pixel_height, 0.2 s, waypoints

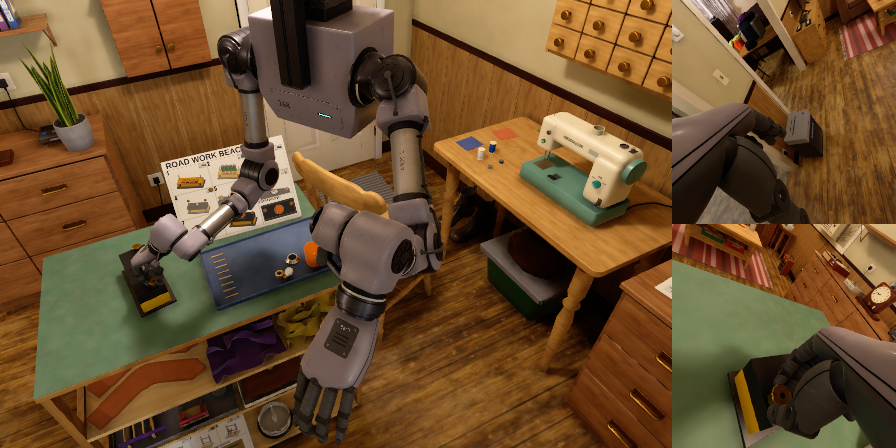R -583 951 892, 0 100 -1, -97 0 23, 18, tips 15 30 124, 22 63 125, 5 63 125, -12 43 56, -28 40 51. L -38 579 328, 0 100 0, 57 0 82, 96, tips 15 12 123, 26 -105 124, 5 -106 125, -16 -106 122, -40 -102 103. Base. Camera 1050, -3 65 76, 100 5 0

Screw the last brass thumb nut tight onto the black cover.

R152280099501555500486t503525491i499486495m500489495r500499500l500499500 L329387470500500500500 B500500500
